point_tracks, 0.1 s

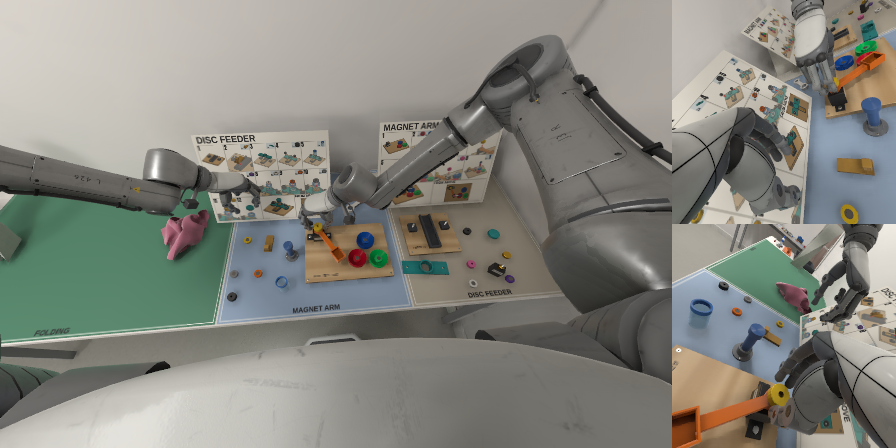R -60 5 722, 0 53 85, -99 -12 8, 32, tips 15 27 134, 26 74 136, 7 75 135, -11 43 71. L -283 -55 702, 0 54 84, -81 49 -31, 41, tips 14 -22 134, 25 -79 136, 7 -80 135, -11 -43 71. Base. Head -5 57. Camera 693, 0 -54 -84
0: (313.4, 202.0, 0.620)
1: (324.4, 225.6, 0.720)
2: (308.6, 223.6, 0.724)
3: (0.015, 0.027, 0.134)
4: (0.026, 0.074, 0.136)
5: (0.007, 0.075, 0.135)
6: (-0.011, 0.043, 0.071)
10: (229.6, 178.2, 0.601)
11: (235.6, 209.9, 0.693)
12: (254.0, 200.8, 0.712)
13: (0.014, -0.022, 0.134)
14: (0.025, -0.079, 0.136)
15: (0.007, -0.080, 0.135)
16: (-0.011, -0.043, 0.071)
base: (0.000, 0.000, 0.000)
head: (-0.087, 0.994)

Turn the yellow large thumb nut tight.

0: (314.0, 201.4, 0.620)
1: (324.4, 222.4, 0.726)
2: (309.1, 226.6, 0.717)
3: (0.014, 0.028, 0.134)
4: (0.026, 0.075, 0.135)
6: (-0.011, 0.044, 0.071)
10: (229.5, 178.2, 0.601)
11: (235.6, 210.0, 0.693)
12: (253.9, 200.8, 0.712)
